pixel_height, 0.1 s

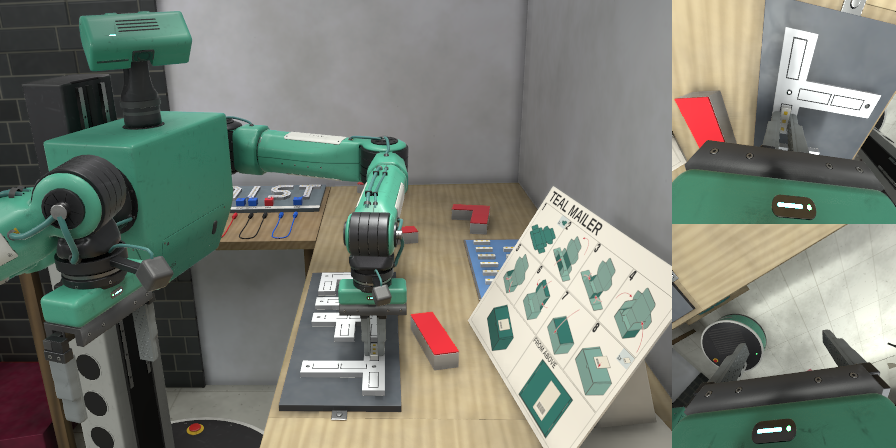R -260 384 603, 0 100 0, -36 0 -93, 110. L 41 572 961, 0 100 0, -100 0 7, 12. Base. Camera 606, -1 34 94, 100 4 0

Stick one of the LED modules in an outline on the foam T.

R114376222500500500500 L373348032500500500496 B500500500
